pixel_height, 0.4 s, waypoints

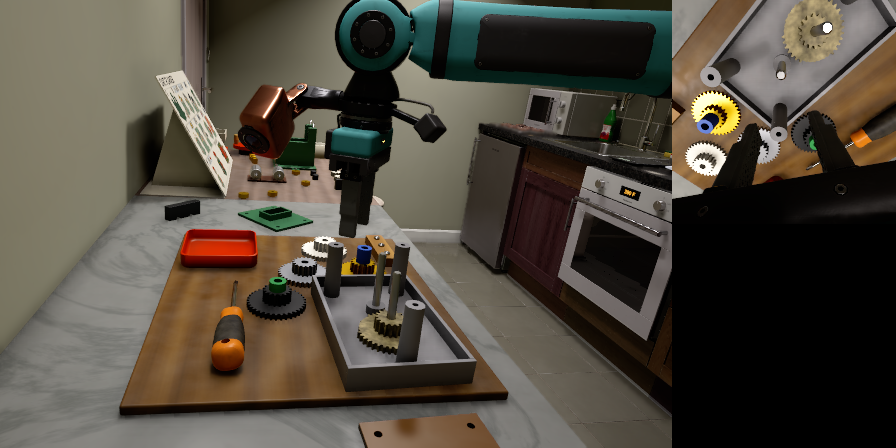R 42 190 583, 0 100 0, -34 0 -94, 47. Camera 334, 3 32 95, 100 -9 0

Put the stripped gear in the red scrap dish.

R400249138499500500500
